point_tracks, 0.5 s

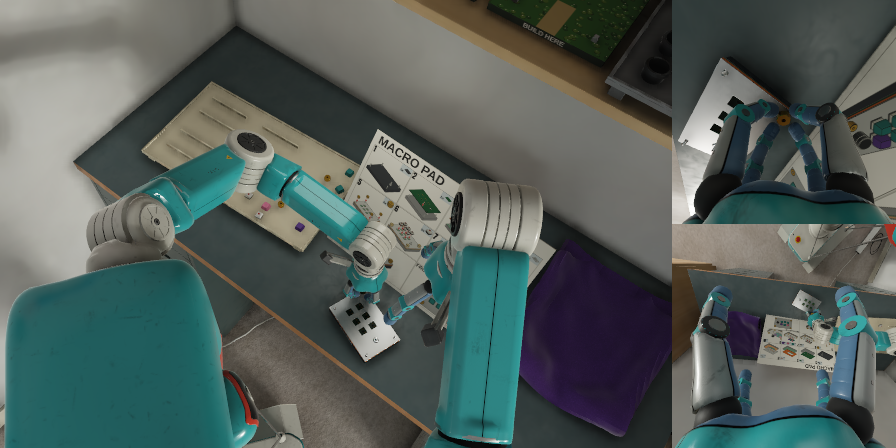R 136 98 736, -4 48 88, -26 -85 46, 126, tips 0 -73 123, 72 0 123, 0 72 123, -72 0 123. L 60 142 1303, -4 48 88, -48 -78 40, 21, tips 0 17 123, 17 0 123, 0 -17 123, -17 0 123. Base. Camera 1245, 4 -48 -88
0: (469.4, 261.2, 0.631)
1: (467.3, 359.9, 0.703)
2: (426.6, 250.8, 0.769)
3: (0.000, -0.073, 0.123)
4: (0.072, 0.000, 0.123)
5: (0.000, 0.072, 0.123)
6: (-0.072, 0.000, 0.123)
10: (367.4, 265.2, 1.198)
11: (358.0, 280.6, 1.311)
12: (367.3, 296.0, 1.295)
13: (0.000, 0.017, 0.123)
14: (0.017, 0.000, 0.123)
15: (0.000, -0.017, 0.123)
16: (-0.017, 0.000, 0.123)
base: (0.000, 0.000, 0.000)

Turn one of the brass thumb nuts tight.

10: (367.2, 265.6, 1.197)
11: (360.1, 284.9, 1.306)
12: (364.7, 292.5, 1.298)
13: (0.000, 0.009, 0.123)
14: (0.008, 0.000, 0.124)
15: (0.000, -0.010, 0.123)
16: (-0.008, 0.000, 0.124)
